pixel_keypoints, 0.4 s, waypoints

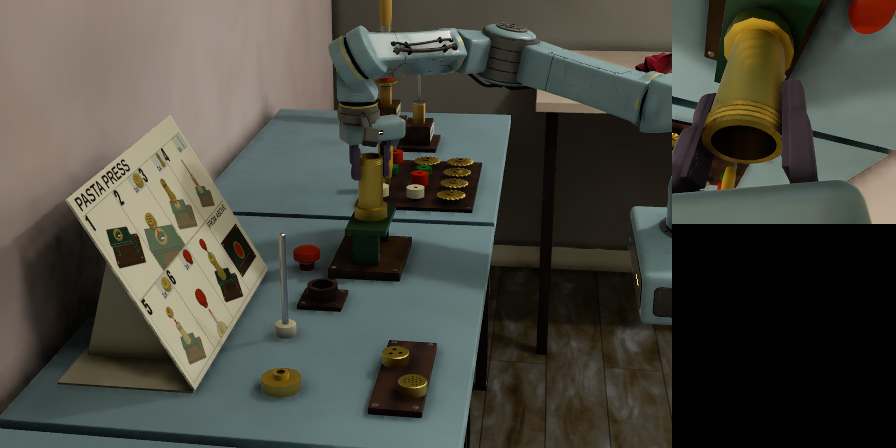R 39 -87 1868, 2 94 34, -92 15 -37, 41. Camera 727, -2 -94 -34

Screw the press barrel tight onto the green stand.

R522313509536419497509414520
